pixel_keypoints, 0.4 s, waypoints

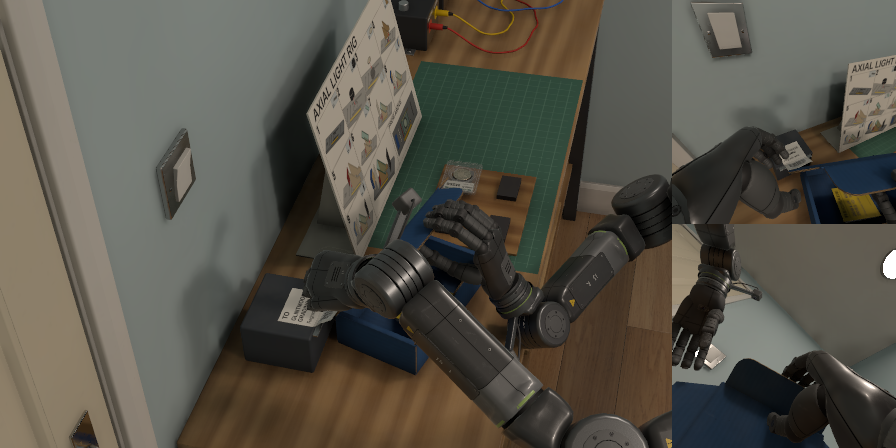R 134 18 1596, -91 -38 15, 15 -66 -73, 45, tips 15 17 124, 21 78 125, 4 76 126, -12 77 122, -28 81 109. L 25 82 1499, 26 28 92, 92 22 -32, 44, tips 15 -17 124, 21 -76 125, 4 -76 125, -12 -77 122, -27 -79 110. Base. Camera 1257, -5 -75 -66

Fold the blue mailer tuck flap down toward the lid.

R669557489590540500591496502t499499500i500498500m500500500r500500500l500496500 L503563500538608501510589498t501490499i500507500m500505500r500505500l500506500
